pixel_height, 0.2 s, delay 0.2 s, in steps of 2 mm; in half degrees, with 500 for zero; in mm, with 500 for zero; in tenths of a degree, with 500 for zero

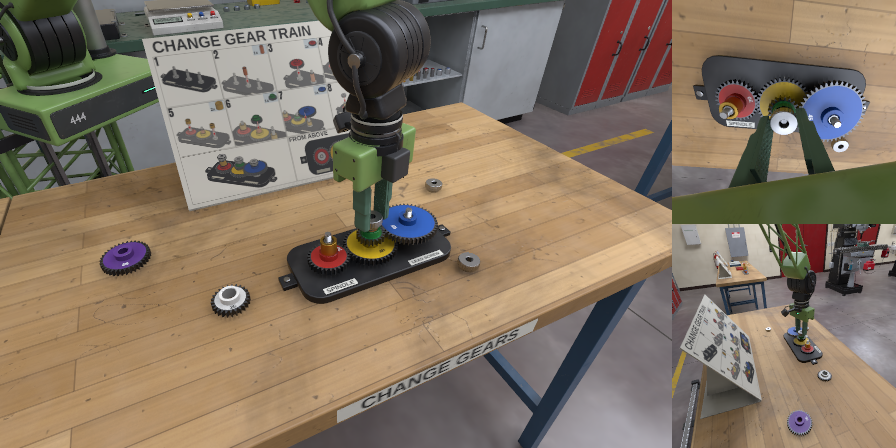R 47 361 469, 0 100 0, 71 0 71, 31. Base. Camera 1279, -1 61 79, 100 2 0

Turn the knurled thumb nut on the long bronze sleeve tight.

R371221459500526500470 B500500500
